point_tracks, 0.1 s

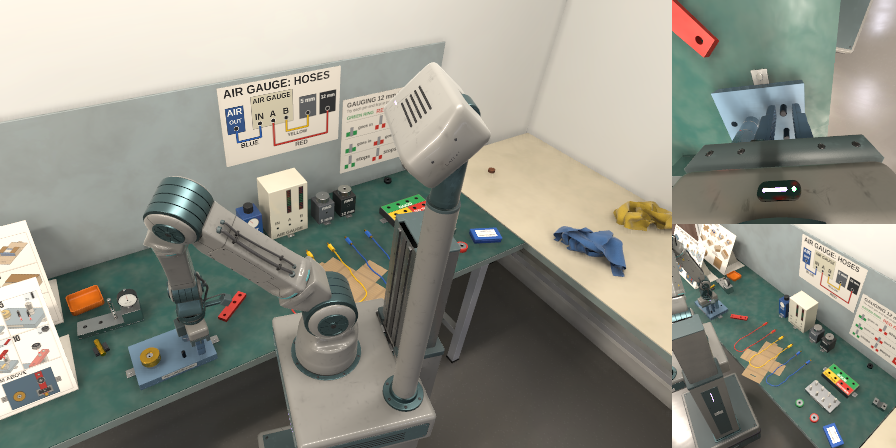R -359 320 1279, -3 77 63, 47 57 -67, 23. Base. Camera 1908, 3 -77 -63
0: (191.4, 314.6, 1.204)
1: (196.2, 338.6, 1.294)
2: (200.8, 350.6, 1.265)
base: (0.000, 0.000, 0.000)

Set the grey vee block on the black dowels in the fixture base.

0: (190.4, 310.1, 1.193)
1: (195.2, 334.6, 1.283)
2: (199.9, 346.6, 1.255)
